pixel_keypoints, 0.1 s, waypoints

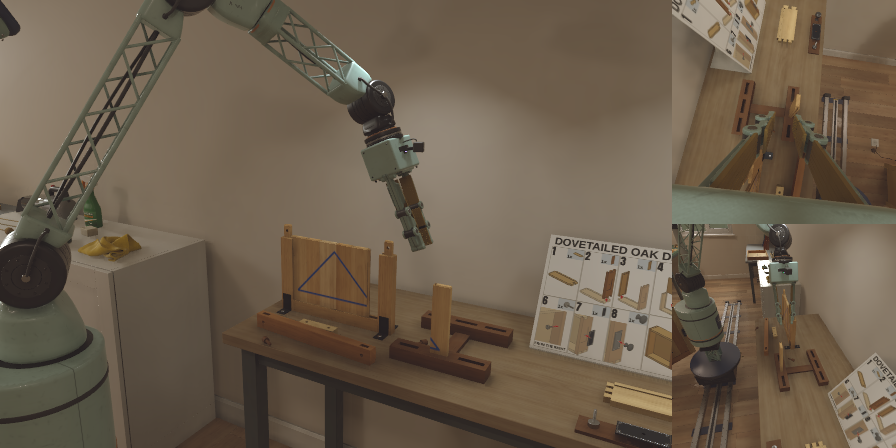R 198 33 1336, 34 94 4, -51 22 -83, 36. Base. Camera 673, 0 -97 -26

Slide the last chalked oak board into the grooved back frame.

R580478468604546467594557466 B500500500
